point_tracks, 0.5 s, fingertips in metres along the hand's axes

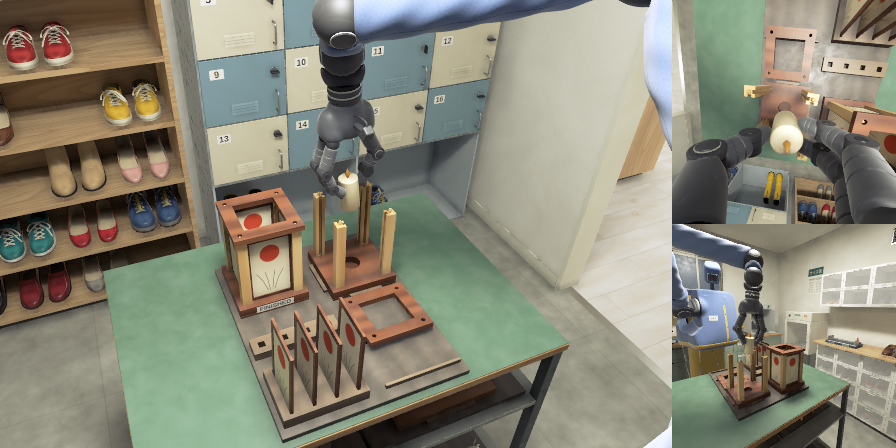R 27 -85 1128, 6 77 63, -89 33 -31, 30, tips 0 -26 176, 15 27 178, -15 26 178. Base. Camera 880, 2 -79 -61
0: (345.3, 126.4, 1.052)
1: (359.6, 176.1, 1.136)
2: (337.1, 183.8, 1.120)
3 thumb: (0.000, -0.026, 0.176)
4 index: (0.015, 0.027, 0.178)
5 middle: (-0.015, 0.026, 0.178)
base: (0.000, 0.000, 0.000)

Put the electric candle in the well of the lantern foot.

0: (345.7, 178.7, 1.136)
1: (357.8, 221.7, 1.218)
2: (342.5, 227.2, 1.209)
3 thumb: (0.000, -0.015, 0.172)
4 index: (0.015, 0.017, 0.175)
5 middle: (-0.015, 0.018, 0.176)
